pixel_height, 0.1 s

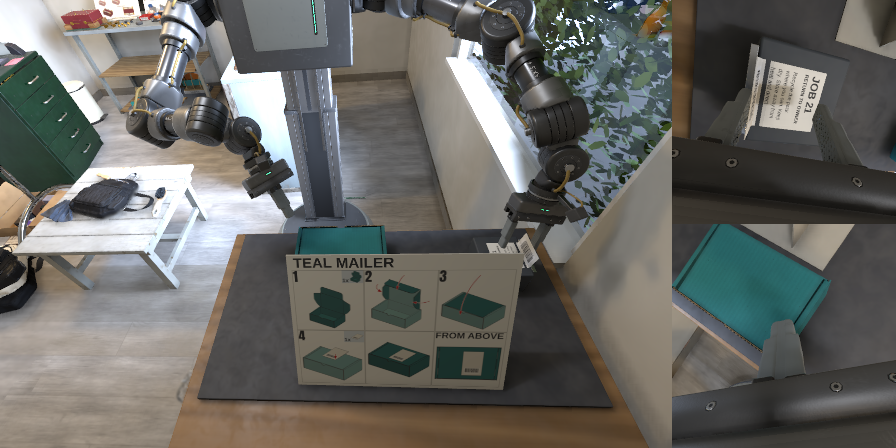R -158 544 538, 42 79 -45, -73 0 -68, 0. L 388 603 455, -16 95 -26, -99 -16 4, 63. Base. Camera 731, -5 74 67, 100 7 0

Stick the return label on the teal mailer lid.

R287212187500500500503 L519243127500500493490 B500500500
